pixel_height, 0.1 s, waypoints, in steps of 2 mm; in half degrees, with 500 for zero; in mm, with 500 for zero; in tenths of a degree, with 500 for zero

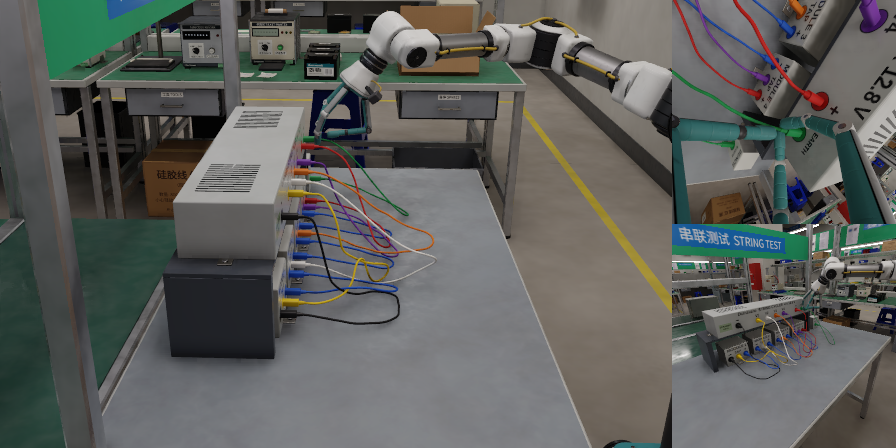R -44 490 1618, -58 82 3, -82 -58 3, 9, tips 0 -16 168, 7 -4 195, -7 -3 195. Base. Camera 1460, 0 40 92, 100 0 0

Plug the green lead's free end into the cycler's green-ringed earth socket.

R317139485499501499495t500500500i490500497m509502497 B500501500
